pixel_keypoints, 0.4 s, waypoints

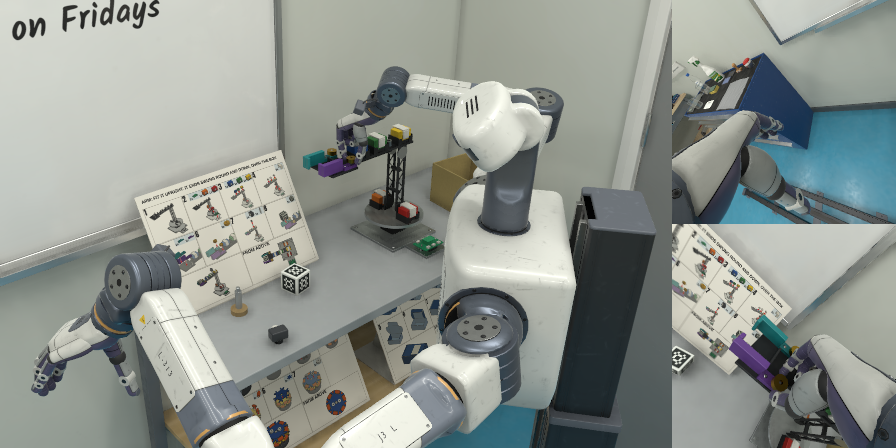R 37 -163 1831, -1 88 48, -78 -31 55, 13, tips 16 27 125, 15 66 126, 7 45 69, -10 41 62, -22 40 56. L -340 222 1052, -1 87 48, 98 10 -16, 96, tips 15 12 123, 21 -106 124, 4 -106 125, -13 -107 122, -28 -104 102. Base. Camera 1039, 1 -87 -48

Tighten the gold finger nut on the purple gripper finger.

R515330500519401502510397499t484505500i516494500m500500499r500501499l500500500 L245630501297743500220727501 B500500500
